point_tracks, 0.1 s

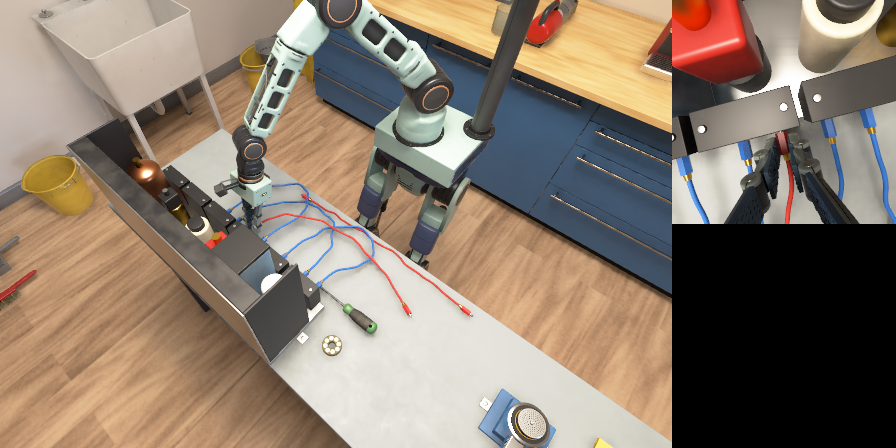R -236 6 1105, -12 69 71, -75 -54 39, 13. Base. Camera 976, -2 -57 -82
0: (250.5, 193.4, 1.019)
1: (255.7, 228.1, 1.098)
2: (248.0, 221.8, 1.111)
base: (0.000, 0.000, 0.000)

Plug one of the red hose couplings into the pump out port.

0: (245.4, 196.4, 1.010)
1: (247.5, 230.8, 1.088)
2: (242.8, 226.9, 1.095)
